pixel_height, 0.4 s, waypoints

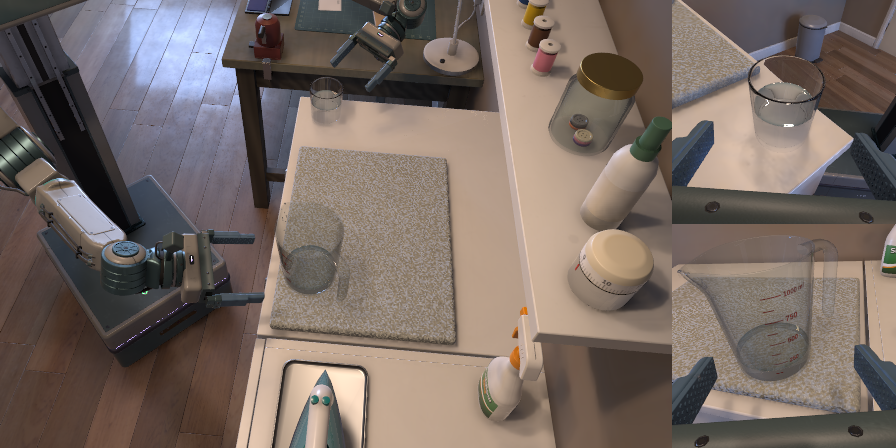R -121 822 516, 93 30 22, 22 3 -98, 110. L 66 839 1078, -66 44 -61, -68 0 74, 110. Camera 929, 3 80 60, 100 -3 0

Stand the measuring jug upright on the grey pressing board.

done
